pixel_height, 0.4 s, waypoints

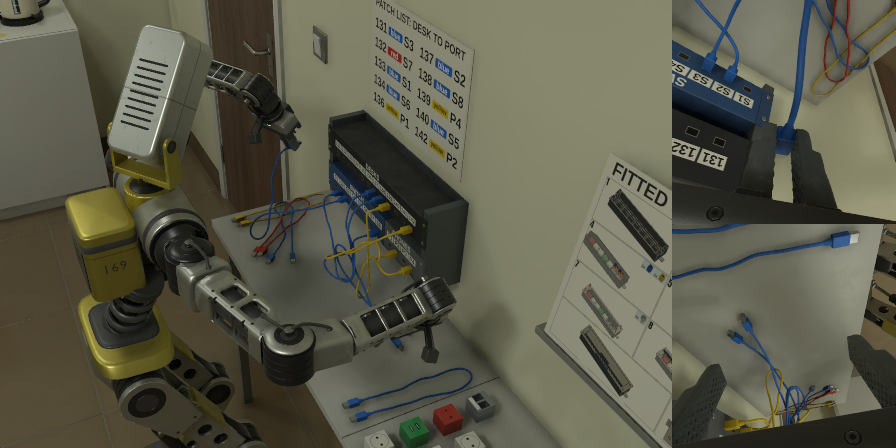R 126 1059 1131, -23 85 48, -90 0 -43, 100. L -116 926 1677, 32 87 36, -74 0 67, 14. Base. Camera 1245, 0 57 82, 100 0 0

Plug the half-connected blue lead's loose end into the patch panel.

R399332186 L315145309501539499486 B500500500
